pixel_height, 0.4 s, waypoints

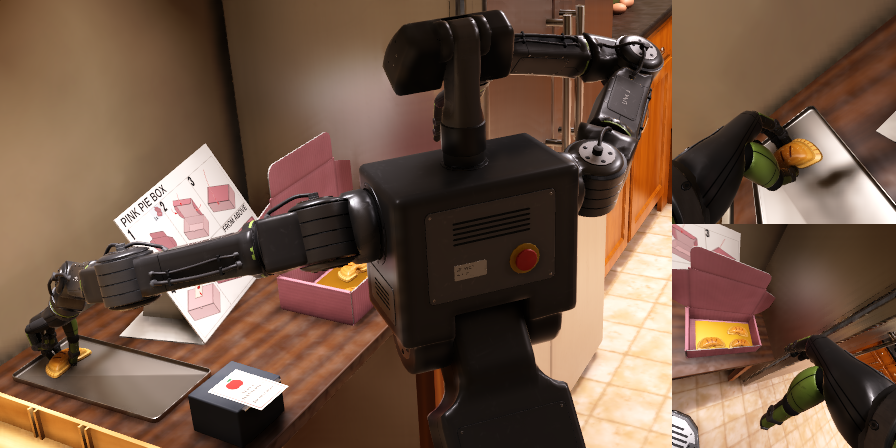R 161 633 1701, 0 100 0, -29 0 96, 96, tips 15 -12 123, 21 106 124, 4 106 125, -13 107 122, -28 104 102. L -621 973 1617, -2 100 0, 85 1 -53, 32, tips 15 -20 124, 24 -67 125, 6 -68 125, -10 -40 62, -21 -39 56. Base. Camera 992, -4 41 91, 100 9 0

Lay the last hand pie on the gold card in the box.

R451143359500500500500t500500500 L057335064500500500494t501496500i500501500m500501500r500499500l500499500 B500500500
